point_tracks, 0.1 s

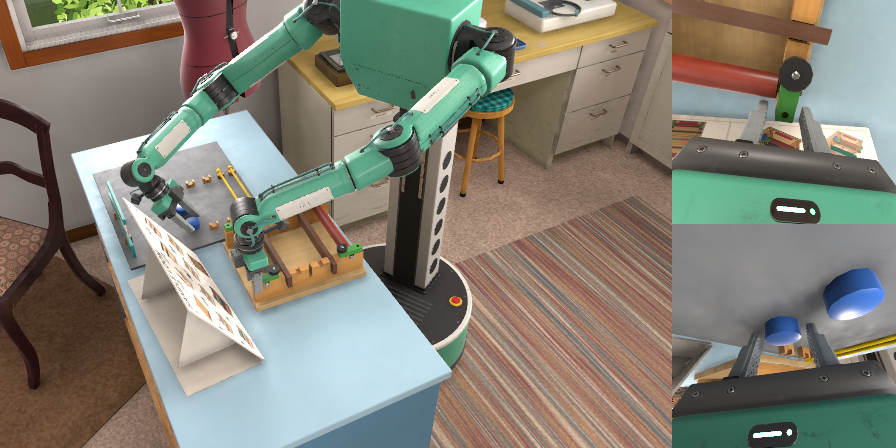R -409 -8 1917, 61 63 48, 8 -65 76, 54. L -200 142 1653, 0 76 65, 43 59 -68, 40. Base. Camera 1267, 0 -76 -65
0: (160.4, 192.7, 1.859)
1: (188.1, 228.8, 1.889)
2: (194.4, 212.0, 1.945)
10: (249.2, 245.0, 1.575)
11: (257.7, 288.9, 1.633)
12: (249.2, 273.2, 1.674)
base: (0.000, 0.000, 0.000)

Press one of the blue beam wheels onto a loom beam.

0: (160.3, 193.2, 1.861)
1: (188.0, 229.3, 1.890)
2: (194.3, 212.5, 1.946)
10: (249.1, 245.6, 1.576)
11: (257.6, 289.6, 1.634)
12: (249.1, 273.9, 1.674)
